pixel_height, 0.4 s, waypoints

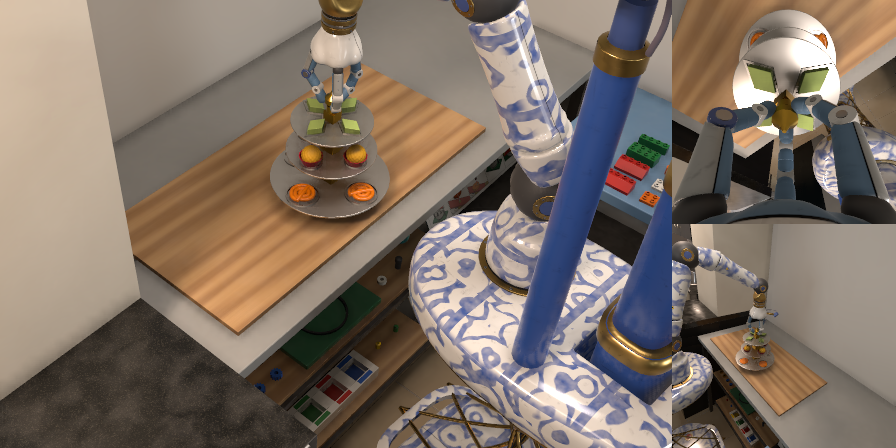R 28 962 1280, -3 100 -2, 91 2 -42, 23, tips 0 -18 145, 19 7 145, -15 12 145. Base. Camera 1188, 3 71 71, 100 -4 0

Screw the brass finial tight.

R332098227500501500487t500504498i493498498m504496498 B500500500
